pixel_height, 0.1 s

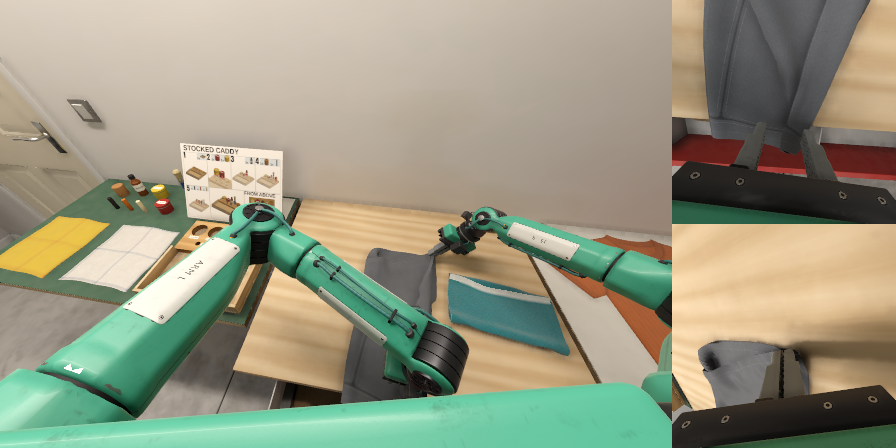R 342 637 481, -49 86 9, 85 50 -16, 2. L 143 579 95, -2 100 1, 96 2 -27, 42. Base. Camera 820, 0 71 70, 100 0 0

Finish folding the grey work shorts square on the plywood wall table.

R432252183500500500501 L404385212502504506499 B500500500
